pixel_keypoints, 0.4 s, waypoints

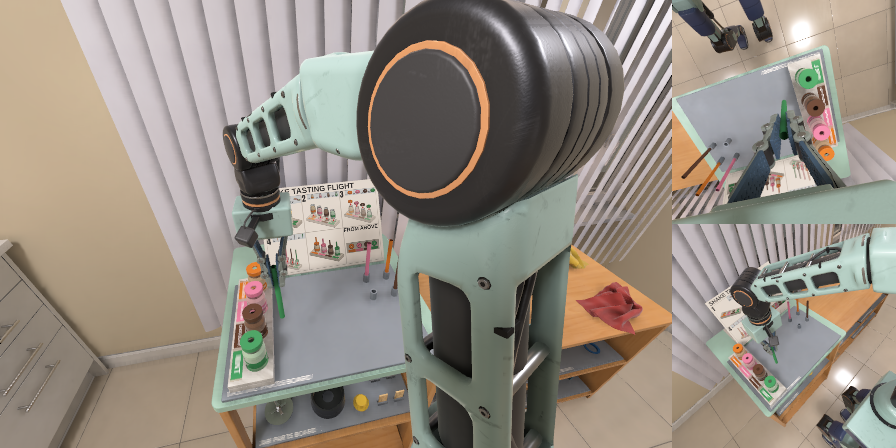R -127 111 582, 0 82 57, -99 9 -13, 10. Base. Camera 699, 0 -82 -57

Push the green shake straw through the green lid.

R393532435411601442400603444 B500500500
